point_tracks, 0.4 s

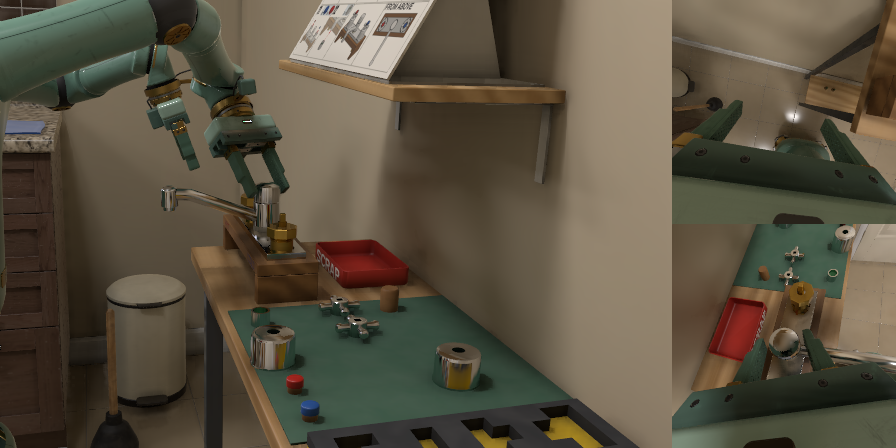R -109 -59 1185, 42 86 -29, -75 14 -65, 51. L -290 -130 1492, 29 90 34, 29 25 -92, 110. Base. Camera 385, 4 -97 -25
0: (236.4, 122.5, 1.220)
1: (283.4, 183.1, 1.208)
2: (246.8, 187.9, 1.162)
10: (166.2, 99.0, 1.452)
11: (192.2, 162.8, 1.432)
12: (184.6, 151.5, 1.552)
base: (0.000, 0.000, 0.000)

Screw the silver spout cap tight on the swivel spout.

0: (213.1, 127.1, 1.156)
1: (266.1, 181.2, 1.216)
2: (263.8, 190.5, 1.147)
10: (166.2, 98.9, 1.451)
11: (192.1, 162.7, 1.432)
12: (184.5, 151.3, 1.552)
